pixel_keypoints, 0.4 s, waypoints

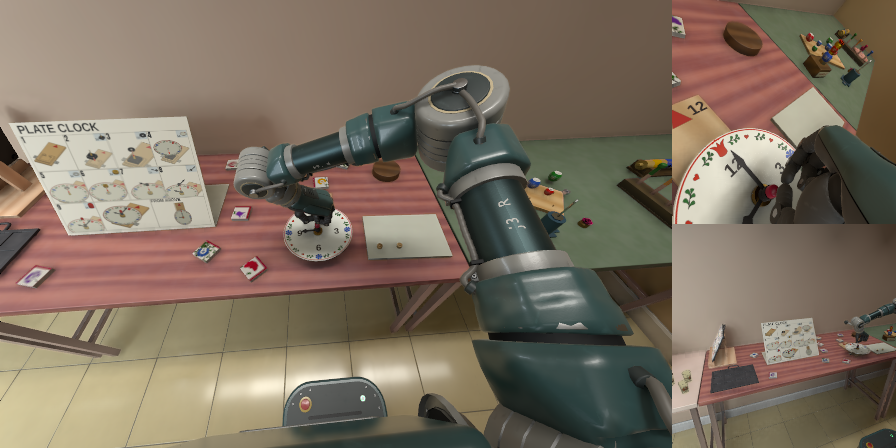R -49 -7 586, -1 62 79, 95 -25 21, 0, tips 17 39 104, 19 55 105, 6 44 69, -10 41 61, -22 40 55. Base. Head -5 52. Camera 542, 0 -62 -79

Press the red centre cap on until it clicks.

R476437478474493479486488484t500487502i498513502m500500505r500499505l500500504 B500500500
